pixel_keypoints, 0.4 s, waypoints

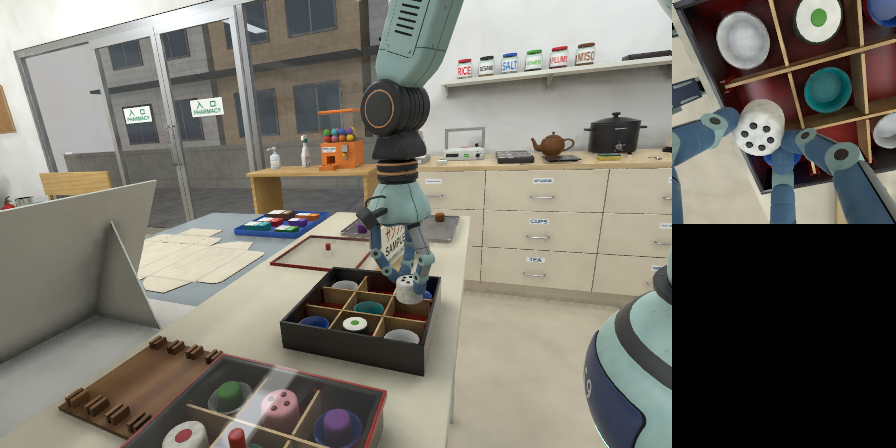R 103 79 549, 8 96 27, -38 -22 90, 24, tips 0 -47 147, 6 2 147, -6 2 147. Base. Camera 320, -7 -96 -27

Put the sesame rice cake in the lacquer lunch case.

R562468502570584507557571499t500508499i487494492m513494492 B500500500
